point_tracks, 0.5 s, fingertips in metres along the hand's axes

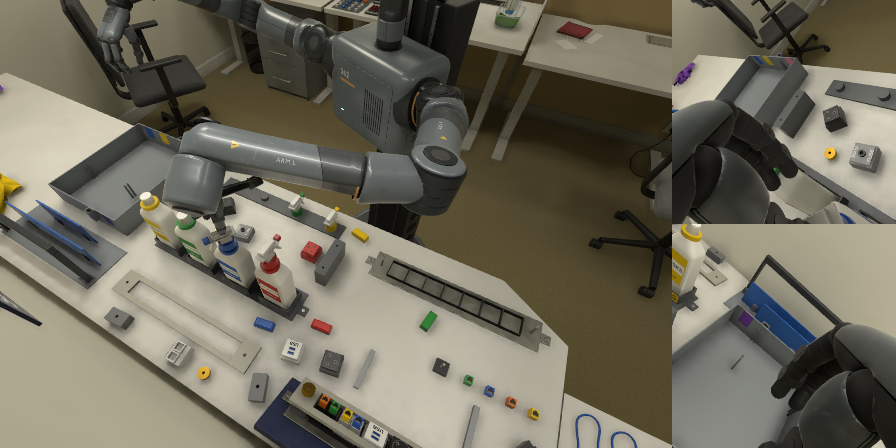R -587 -461 951, 1 60 80, -40 74 -55, 37, tips 16 20 124, 26 73 125, 6 74 125, -13 40 67. L -248 -11 677, -1 60 80, 57 66 -49, 35, tips 17 -18 124, 26 -70 125, 6 -69 124, -13 -40 67. Base. Camera 794, 0 -61 -79
0: (107.8, 17.0, 0.856)
1: (138.4, 58.3, 0.967)
2: (123.8, 67.6, 0.936)
3 thumb: (0.016, 0.020, 0.124)
4 index: (0.026, 0.073, 0.125)
5 middle: (0.006, 0.074, 0.125)
6 ring: (-0.013, 0.040, 0.067)
10: (195.0, 175.7, 0.582)
11: (219.4, 226.8, 0.664)
12: (208.9, 209.2, 0.691)
13 thumb: (0.017, -0.018, 0.124)
14 index: (0.026, -0.070, 0.125)
15 middle: (0.006, -0.069, 0.124)
16 ring: (-0.013, -0.040, 0.067)
base: (0.000, 0.000, 0.000)

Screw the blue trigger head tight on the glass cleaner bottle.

0: (108.0, 16.6, 0.855)
1: (138.6, 58.0, 0.966)
2: (123.9, 67.3, 0.935)
3 thumb: (0.016, 0.019, 0.124)
10: (196.2, 177.3, 0.583)
11: (227.8, 220.0, 0.677)
12: (203.0, 218.4, 0.680)
13 thumb: (0.017, -0.022, 0.123)
14 index: (0.025, -0.070, 0.125)
base: (0.000, 0.000, 0.001)
